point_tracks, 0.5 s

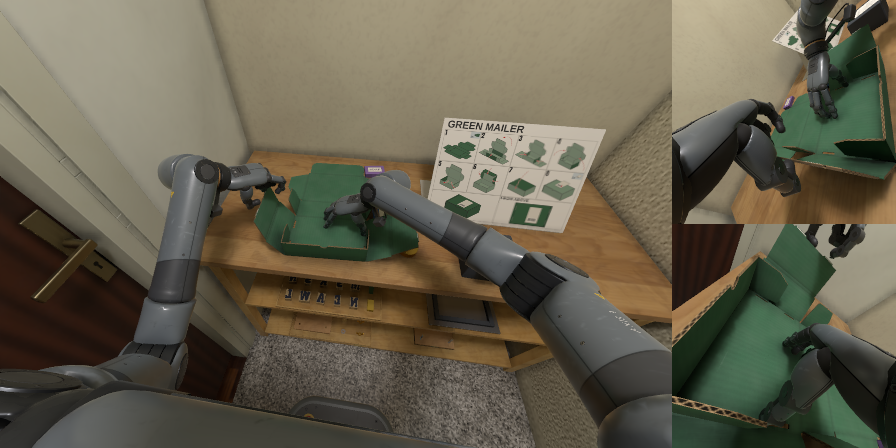R 29 11 774, -2 62 78, -94 -27 19, 96, tips 17 -11 122, 29 106 123, 6 107 125, -18 107 121. L -185 -74 684, 14 40 91, -79 60 -14, 27, tips 19 -16 107, 27 -77 109, 6 -44 74, -13 -40 66. Base. Head 8 50. Camera 616, 0 -64 -77
0: (346.6, 199.5, 0.680)
1: (362.4, 231.7, 0.763)
2: (326.7, 221.4, 0.785)
3: (0.017, -0.011, 0.122)
4: (0.029, 0.106, 0.123)
5: (0.006, 0.107, 0.125)
6: (-0.018, 0.107, 0.121)
10: (246.7, 169.8, 0.575)
11: (259.8, 200.8, 0.681)
12: (274.2, 190.7, 0.687)
13: (0.019, -0.016, 0.107)
14: (0.027, -0.077, 0.109)
15: (0.006, -0.044, 0.074)
16: (-0.013, -0.040, 0.066)
base: (0.000, 0.000, 0.000)
head: (0.141, 0.874)

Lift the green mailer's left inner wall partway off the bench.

0: (347.0, 202.5, 0.690)
1: (361.7, 233.9, 0.772)
2: (329.3, 224.9, 0.794)
3: (0.018, -0.008, 0.122)
4: (0.029, 0.107, 0.123)
5: (0.006, 0.100, 0.126)
10: (271.6, 165.3, 0.572)
11: (284.5, 200.0, 0.672)
12: (298.8, 189.4, 0.678)
13: (0.018, -0.015, 0.107)
14: (0.026, -0.077, 0.109)
head: (0.143, 0.873)
